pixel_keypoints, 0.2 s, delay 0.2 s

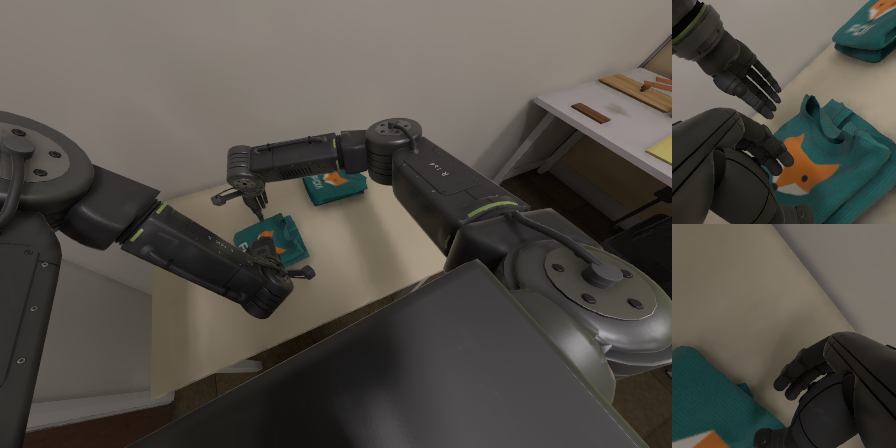R -219 -29 642, 16 73 67, -52 -51 68, 34, tips 13 16 105, 18 62 105, 4 63 105, -11 63 102, -23 64 92. L -158 82 575, -9 34 94, 39 88 -28, 34, tips 12 -16 104, 17 -63 105, 4 -63 105, -10 -64 102, -24 -65 92. Base. Camera 600, 0 -54 -84

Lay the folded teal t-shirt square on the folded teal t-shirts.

R402431508422494503417479506t500500500i500500500m500500500r500500500l500500500 L432528511443559511436535505t500500500l500500500 B500500500
